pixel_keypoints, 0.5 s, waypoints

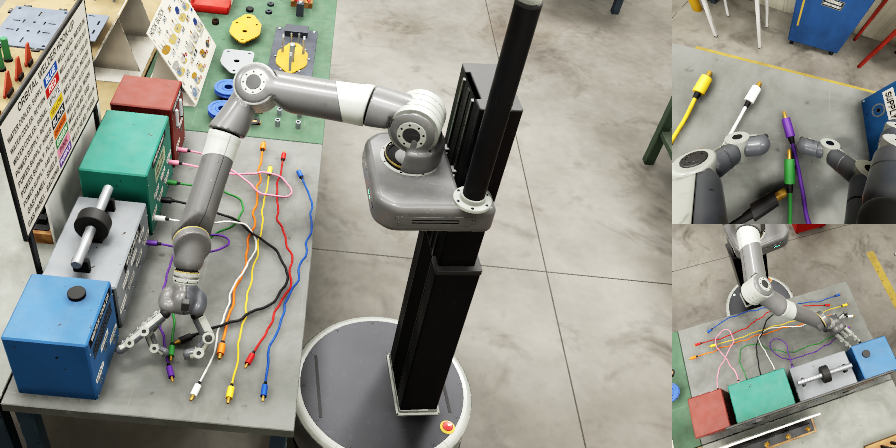R -379 313 1766, -14 99 1, -97 -13 -21, 32, tips 0 -29 158, 30 125 157, 0 26 160, -30 123 159. Base. Camera 1490, 9 -73 -67

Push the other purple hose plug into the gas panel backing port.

R347638499345714497328708501t500505500i500499500m500493501r500502498 B500500500
